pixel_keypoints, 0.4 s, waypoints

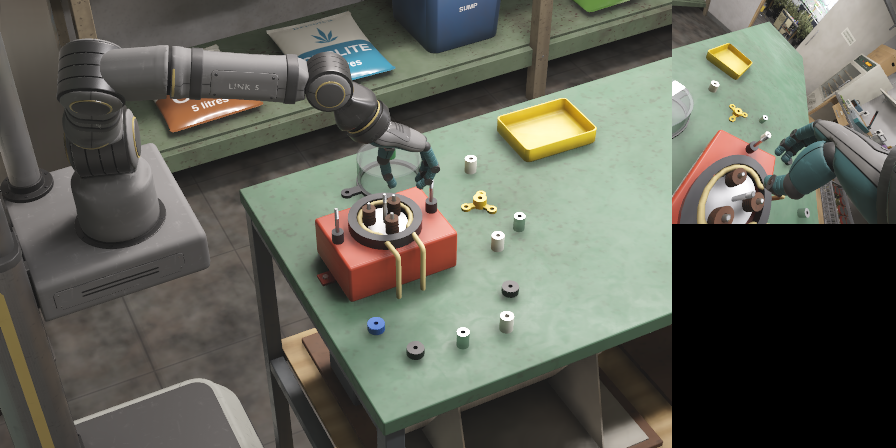R 102 -64 1635, 5 76 65, 100 -8 2, 27, tips 13 19 104, 20 59 106, 6 59 105. Base. Camera 1173, -5 -76 -65

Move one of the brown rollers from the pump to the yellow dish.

R553386507541488505568479509t500500500i500500500m500500500 B500500500
